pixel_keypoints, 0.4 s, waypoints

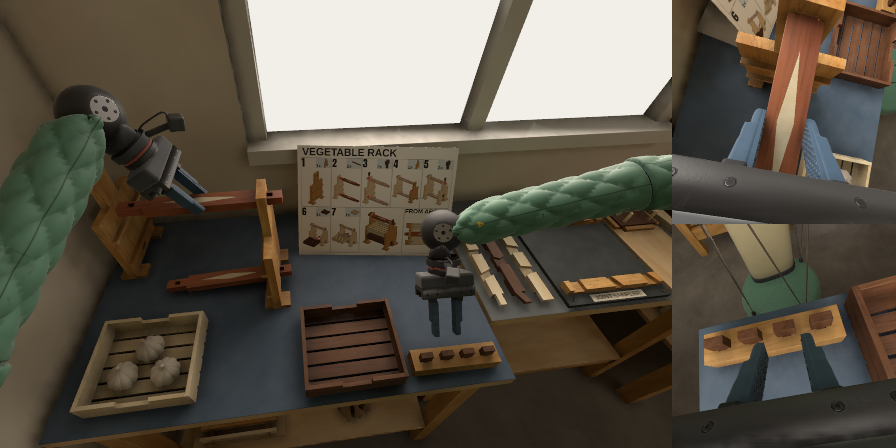R 233 222 666, 6 100 5, -99 6 -9, 35. L -270 -47 618, 47 55 69, 15 72 -68, 37. Camera 711, 2 -69 -72

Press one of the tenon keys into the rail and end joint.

R606574502621656502596659502 L308398501361468522363457481
